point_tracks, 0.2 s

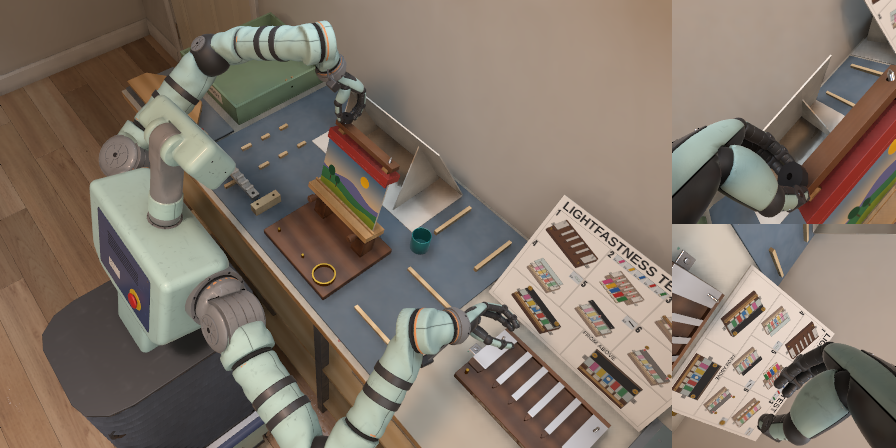R 323 206 1037, 88 47 7, 31 -68 66, 29, tips 12 18 104, 18 60 105, 4 60 105. L 25 -241 1244, -14 75 65, -84 26 -48, 22, tips 13 -22 104, 17 -57 105, 3 -56 105. Base. Camera 1192, 1 -58 -81
0: (452.9, 304.1, 1.028)
1: (507.1, 344.8, 1.021)
2: (509.9, 323.4, 1.053)
3: (0.012, 0.018, 0.104)
4: (0.018, 0.060, 0.105)
5: (0.004, 0.060, 0.105)
10: (354.8, 65.2, 1.165)
11: (338.3, 116.8, 1.234)
12: (354.0, 113.6, 1.254)
13: (0.013, -0.022, 0.104)
14: (0.017, -0.057, 0.105)
15: (0.003, -0.056, 0.105)
base: (0.000, 0.000, 0.000)

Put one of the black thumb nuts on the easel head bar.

0: (452.7, 303.6, 1.028)
1: (506.9, 344.4, 1.020)
2: (509.7, 322.9, 1.053)
4: (0.018, 0.059, 0.105)
5: (0.004, 0.059, 0.105)
10: (356.0, 65.6, 1.168)
11: (339.9, 115.4, 1.241)
12: (351.5, 115.8, 1.248)
13: (0.013, -0.035, 0.101)
14: (0.017, -0.048, 0.103)
15: (0.003, -0.052, 0.104)
